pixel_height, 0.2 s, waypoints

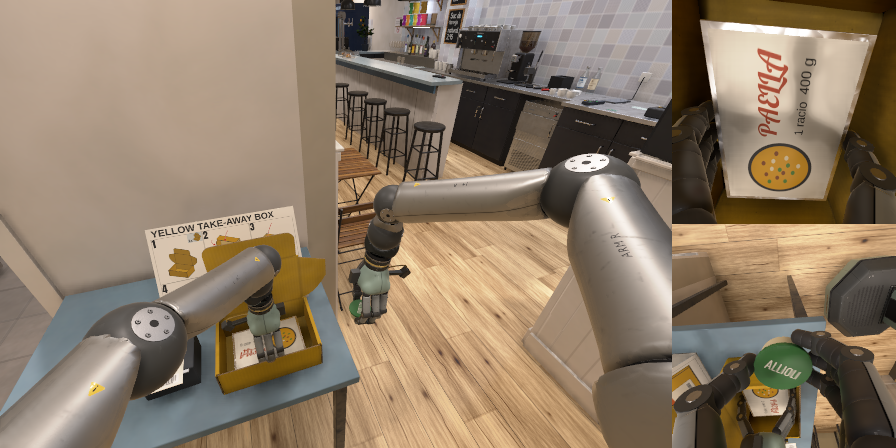R 66 588 487, -17 98 -6, 33 0 -94, 48, tips 0 -35 145, 23 16 146, 0 31 146, -23 26 146. L -179 697 468, 0 100 1, -33 -1 94, 121, tips 0 68 147, 23 -71 147, 0 -71 147, -23 -70 147. Base. Camera 734, 0 56 83, 100 0 0

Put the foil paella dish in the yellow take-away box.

R361308146500500500485t500508499i500496499m500495499r500495499 L268341037500500500497t500498501i500500500m500501500r500501500 B500500500
